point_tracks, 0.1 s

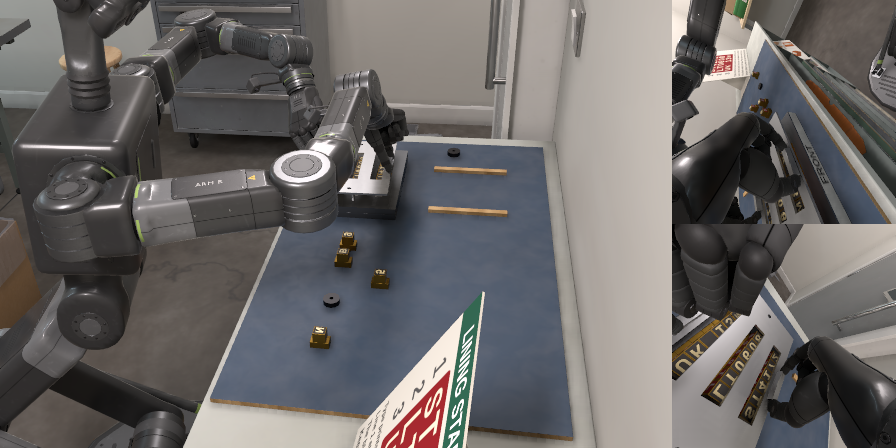R 108 -129 1490, 35 81 47, 15 -55 83, 25, tips 15 19 124, 16 72 126, 7 45 63, -10 43 56, -22 42 51. L -32 -134 1509, 45 78 43, 16 -55 82, 24, tips 15 -19 124, 15 -73 125, 7 -45 63, -10 -43 56, -22 -42 51. Base. Camera 1670, -5 -83 -55
0: (369.4, 105.8, 1.433)
1: (387.9, 164.1, 1.471)
2: (389.8, 153.5, 1.508)
3: (0.015, 0.019, 0.124)
4: (0.016, 0.072, 0.126)
5: (0.007, 0.045, 0.063)
6: (-0.010, 0.043, 0.056)
7: (-0.022, 0.042, 0.051)
10: (290.8, 106.7, 1.458)
11: (321.1, 151.7, 1.527)
12: (317.2, 162.1, 1.491)
13: (0.015, -0.019, 0.124)
14: (0.015, -0.073, 0.125)
15: (0.007, -0.045, 0.063)
16: (-0.010, -0.043, 0.056)
17: (-0.022, -0.042, 0.051)
base: (0.000, 0.000, 0.000)

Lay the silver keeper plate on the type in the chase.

0: (370.0, 106.2, 1.434)
1: (389.1, 162.5, 1.478)
2: (390.4, 155.3, 1.503)
3: (0.017, 0.039, 0.119)
4: (0.018, 0.051, 0.120)
7: (-0.021, 0.041, 0.051)
10: (292.0, 106.6, 1.460)
11: (321.8, 153.1, 1.523)
12: (319.2, 160.0, 1.499)
13: (0.016, -0.040, 0.119)
14: (0.018, -0.053, 0.120)
16: (-0.010, -0.043, 0.055)
17: (-0.021, -0.042, 0.051)
